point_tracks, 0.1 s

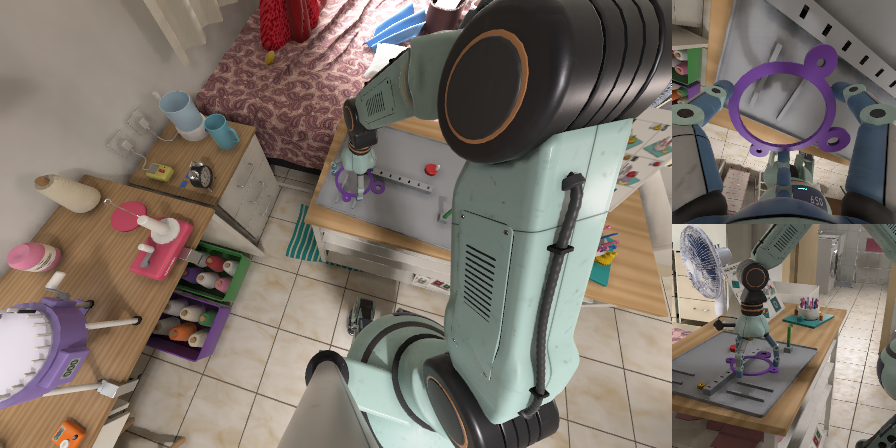R 60 -143 711, -1 36 93, 93 34 -13, 117, tips 0 -68 147, 56 33 147, -58 33 147. Base. Camera 704, 0 -36 -93
0: (357.5, 153.3, 0.599)
1: (333.7, 171.3, 0.719)
2: (374.4, 184.8, 0.702)
3: (0.000, -0.068, 0.147)
4: (0.056, 0.033, 0.147)
5: (-0.058, 0.033, 0.147)
base: (0.000, 0.000, 0.000)

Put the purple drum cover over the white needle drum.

0: (364.2, 146.3, 0.569)
1: (340.5, 167.2, 0.688)
2: (378.4, 179.7, 0.672)
3: (0.000, -0.059, 0.148)
4: (0.045, 0.026, 0.148)
5: (-0.047, 0.026, 0.148)
